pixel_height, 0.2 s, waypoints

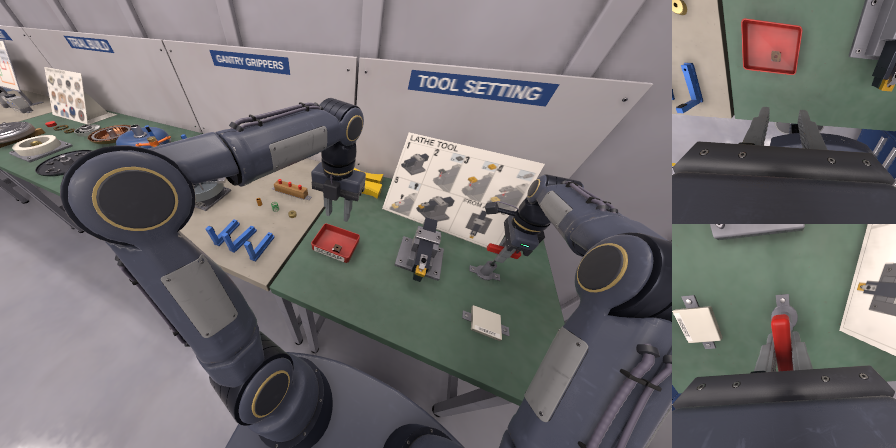R 473 527 382, 1 100 -1, 41 1 91, 17. L 5 388 410, 0 100 0, 91 0 -41, 38. Base. Camera 627, 0 72 69, 100 0 0

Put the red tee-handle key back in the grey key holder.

R500254100500500500529 L337212239 B500500500
